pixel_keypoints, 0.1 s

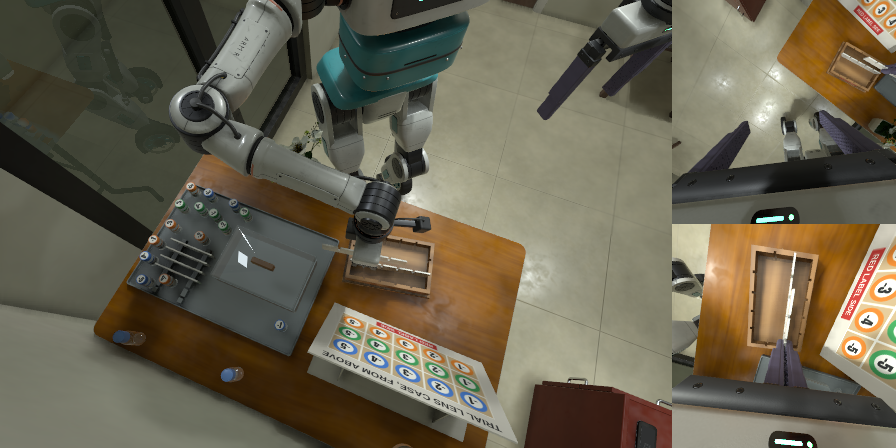R 64 68 780, -1 37 93, -21 91 -36, 3. L 421 -217 597, -1 37 93, -93 35 -15, 128. Base. Camera 852, 1 -37 -93

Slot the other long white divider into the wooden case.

R552512530545534524544543527 L797221500 B500500500
